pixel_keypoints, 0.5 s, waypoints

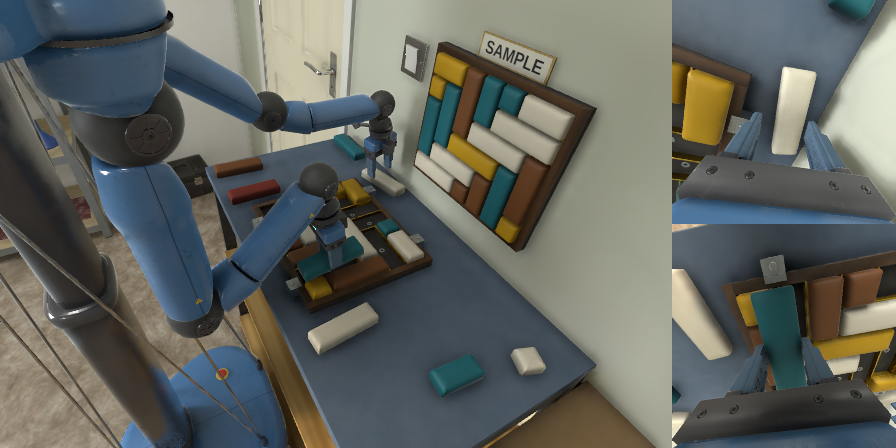R -14 69 891, 8 67 74, -48 -63 61, 48. L 139 -178 1221, 6 69 72, 77 -49 41, 61. Base. Camera 741, 4 -75 -66

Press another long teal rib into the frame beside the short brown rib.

R486482520496545522485521515 L542364512550402511533420511 B500500500
